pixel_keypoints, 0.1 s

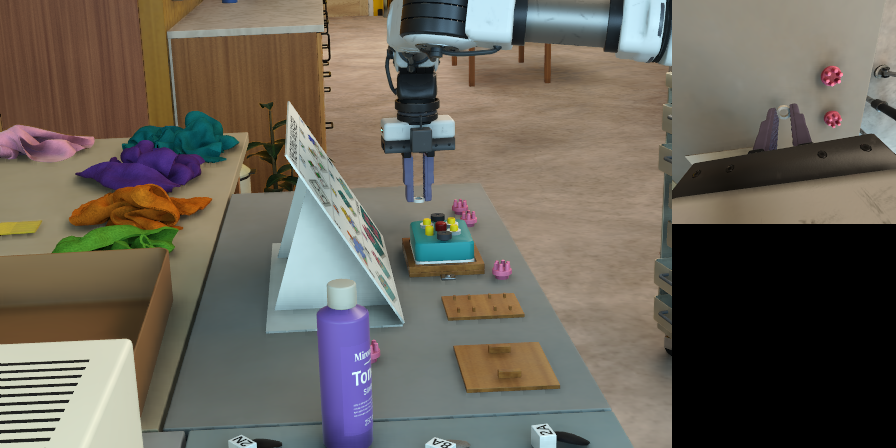R 132 -49 1706, 4 95 30, 100 -6 7, 17. Base. Camera 497, -4 -96 -29

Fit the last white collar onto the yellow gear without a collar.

R583339458573455459594454457 B500500500
